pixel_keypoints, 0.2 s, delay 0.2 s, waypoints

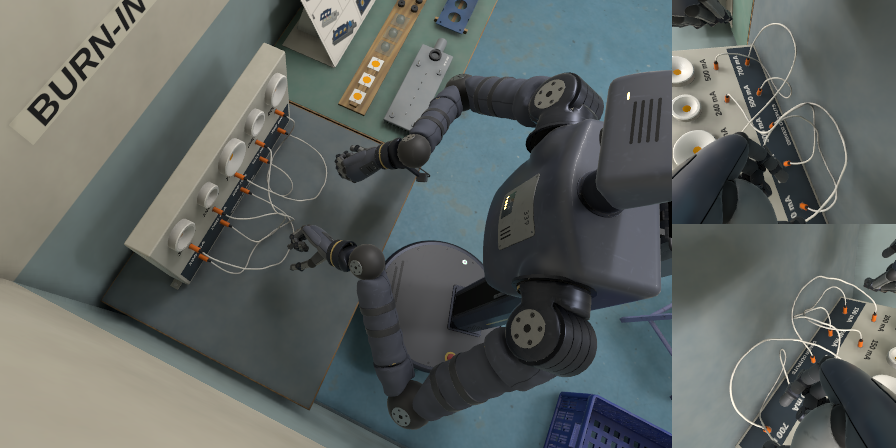R 27 -174 1088, -42 -50 76, -68 73 10, 23, tips 15 20 124, 15 74 125, 7 43 75, -10 40 66, -21 39 59. L -100 75 991, -79 42 45, 16 85 -51, 24, tips 15 -19 125, 15 -74 125, 7 -44 74, -10 -41 66, -22 -39 59. Base. Camera 1105, 6 -33 -94

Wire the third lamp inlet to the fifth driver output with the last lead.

R532427499517388499503409500t500500500m500500500r500499500l501500500 L496515500457556501456535498t500500500m500500500r500500500l500500500 B500500500
